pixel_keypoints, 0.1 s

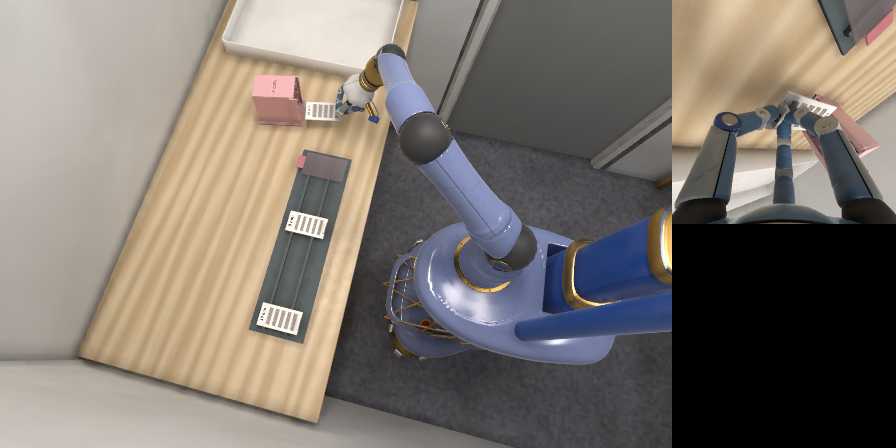R 14 -339 1190, -47 23 85, -88 -17 -44, 4, tips 0 -16 146, 6 4 146, -6 4 147. Base. Camera 1106, -1 -31 -95

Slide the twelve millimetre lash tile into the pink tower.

R524286506505317503500316507t500506498i493496496m507496496 B500500500
